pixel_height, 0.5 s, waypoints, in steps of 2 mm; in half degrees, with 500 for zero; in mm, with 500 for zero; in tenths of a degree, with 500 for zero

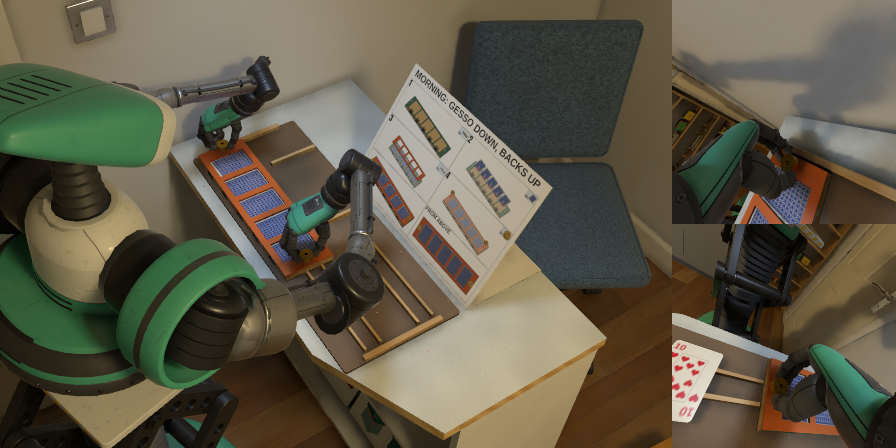R -45 1271 1063, -2 100 -3, -97 -3 -25, 20, tips 15 29 124, 23 65 125, 6 64 125, -10 43 56, -22 42 51. L -243 1269 1381, -1 100 -1, 99 1 -12, 20, tips 14 -28 124, 23 -64 125, 6 -62 126, -10 -43 56, -22 -42 51. Base. Camera 2099, 1 74 67, 100 -1 0

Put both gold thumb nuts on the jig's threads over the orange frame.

R305252414500556500486t501513496i499491497m501495498r500500500l500500500 L221142415500556500486t502489497i500507498m500505498r500500500l501500500 B500500500
